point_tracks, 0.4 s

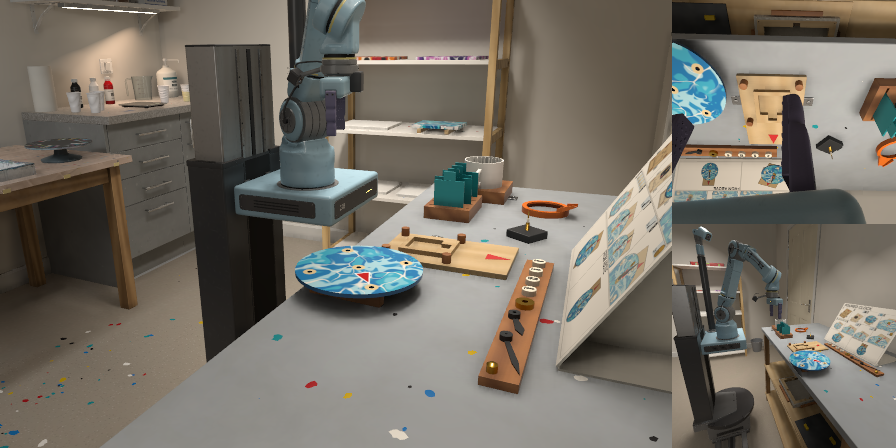R 7 -190 1048, 1 95 31, 20 -30 93, 72. Base. Camera 364, -1 -95 -30
0: (338.4, 56.0, 1.011)
1: (334.0, 125.7, 1.005)
2: (343.3, 119.2, 1.090)
base: (0.000, 0.000, 0.000)

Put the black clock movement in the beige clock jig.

0: (389.1, 69.8, 1.018)
1: (391.3, 139.1, 1.010)
2: (385.7, 131.8, 1.098)
